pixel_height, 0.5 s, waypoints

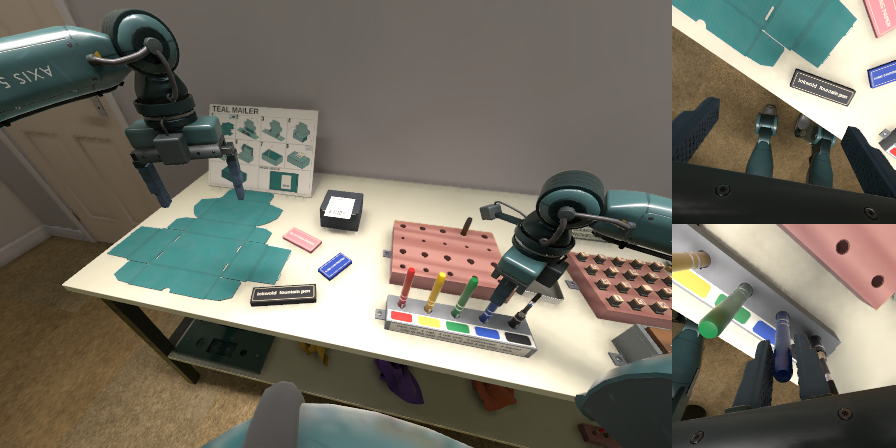R 303 389 269, 1 100 0, 78 -1 63, 20. L -226 232 357, 0 100 0, 98 0 19, 110. Base. Camera 513, 0 64 77, 100 0 0

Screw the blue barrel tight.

R501293123500500500480 B500500500
